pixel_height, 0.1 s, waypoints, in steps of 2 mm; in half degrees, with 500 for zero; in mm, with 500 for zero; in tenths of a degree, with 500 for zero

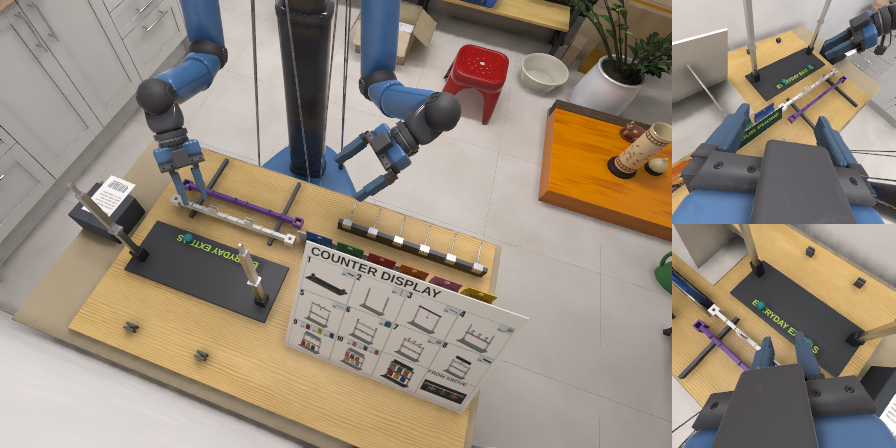R -288 744 469, 25 74 -62, -88 -9 -47, 32. L 67 652 473, -76 56 -33, -40 0 92, 94. Base. Camera 1763, 5 88 48, 100 -5 0

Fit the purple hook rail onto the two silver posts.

R200195506503490501500 L349176556500500500500 B500501500
